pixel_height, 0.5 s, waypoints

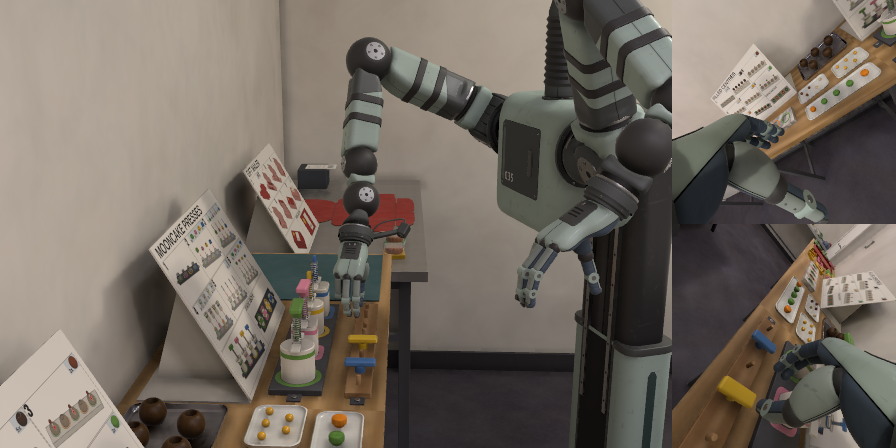R 28 542 1404, 0 100 0, -27 0 -96, 34, tips 13 16 105, 20 63 106, 6 63 105, -8 34 55. L 271 352 954, 0 100 0, 97 0 25, 81, tips 13 10 103, 18 -89 104, 3 -89 105, -11 -90 102. Base. Camera 625, 0 26 96, 100 2 0

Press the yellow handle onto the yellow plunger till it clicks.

R362322048500479500499t500500500i500500500m500500500r500500499 L558290273500500500500 B500500500
